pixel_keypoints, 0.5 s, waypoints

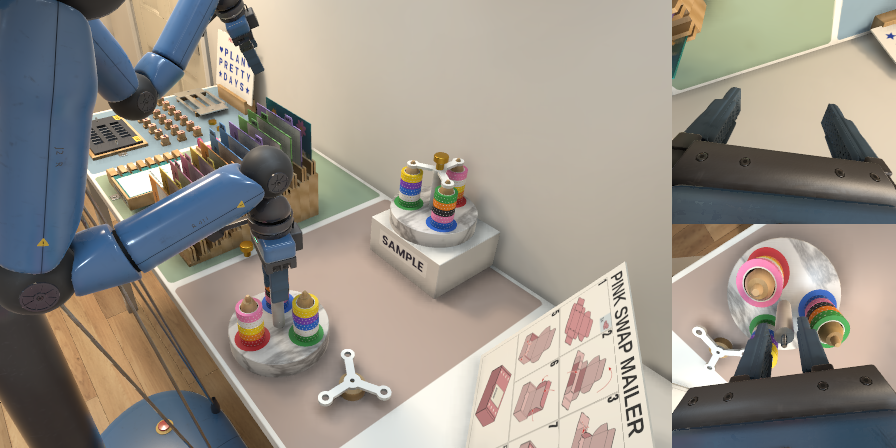R -101 106 860, -1 81 59, -38 -54 75, 31. L -206 -423 1282, 27 52 81, -26 -77 58, 94. Base. Camera 1573, 1 -81 -58

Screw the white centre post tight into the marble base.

R435507501455594521425591481 L397188500 B500500500
